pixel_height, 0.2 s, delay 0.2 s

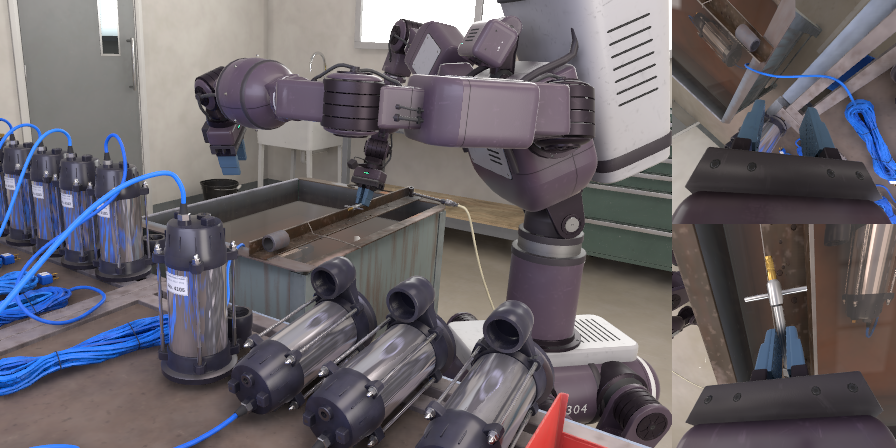R 99 457 1847, -23 92 -31, -86 -4 51, 10. L -211 239 1280, 11 91 40, -10 41 -91, 45. Camera 573, 1 28 96, 100 -3 0

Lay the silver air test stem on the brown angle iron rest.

R363200114501500500490 L233161335500500500500
